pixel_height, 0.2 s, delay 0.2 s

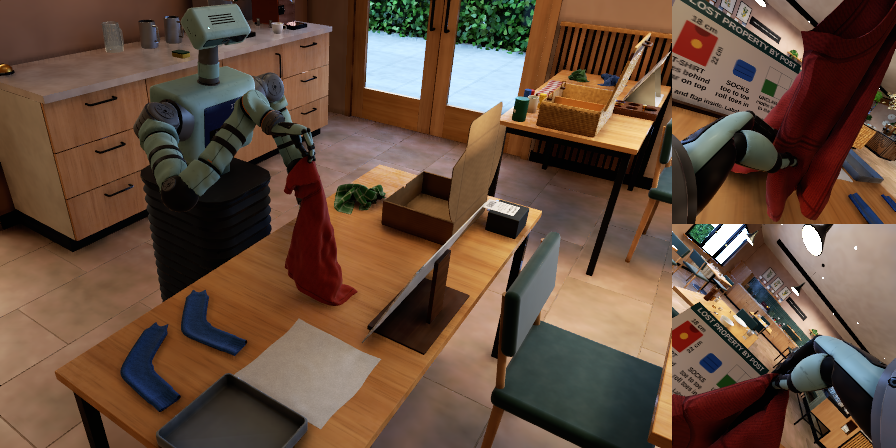R -53 541 1264, 44 85 -30, 70 -53 -48, 0, tips 11 35 105, 18 43 106, 2 44 105. L -56 842 1306, -46 24 -85, -88 3 48, 0, tips 11 -33 105, 18 -41 105, 4 -39 106. Base. Camera 968, 1 50 87, 100 -2 0

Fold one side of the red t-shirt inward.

R309157428500500500501t507538478i497476486m502488493 L310247128501500499500t506463478i495525485m501513492 B500500500
